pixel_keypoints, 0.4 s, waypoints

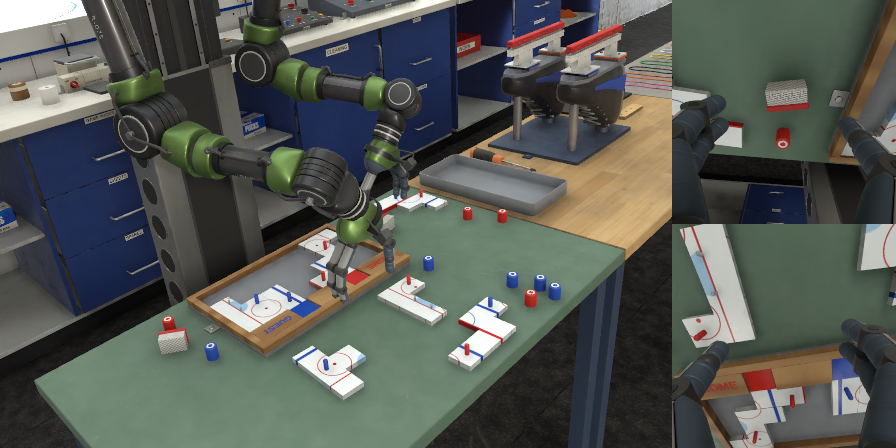R 53 99 1144, 11 89 45, -78 36 -52, 103, tips 0 -61 146, 12 59 147, -12 60 147. L 107 -51 1436, 5 86 52, -71 39 -59, 104, tips 0 61 146, 12 -60 147, -12 -60 147. Base. Camera 693, -10 -88 -46

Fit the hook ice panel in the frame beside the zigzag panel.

R558488557585550557539592553t500500500i500500500m500500500 L577375580561457575598430569t500499500i500500500m500500500 B500500500
